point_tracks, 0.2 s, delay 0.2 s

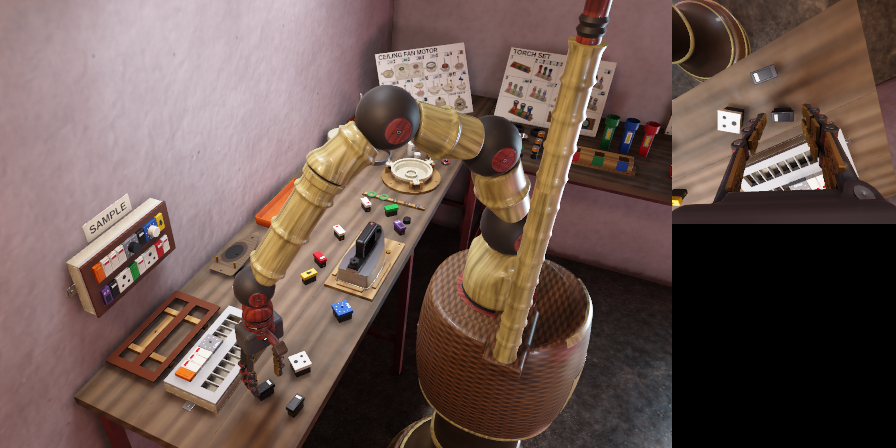R -160 343 1266, 0 80 60, -76 39 -52, 58. Base. Camera 1122, 0 -80 -61
0: (259.7, 339.5, 1.193)
1: (278.1, 366.3, 1.286)
2: (249.3, 384.6, 1.246)
base: (0.000, 0.000, 0.000)

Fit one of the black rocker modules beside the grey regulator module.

0: (261.4, 351.0, 1.216)
1: (274.9, 379.3, 1.302)
2: (255.7, 391.7, 1.275)
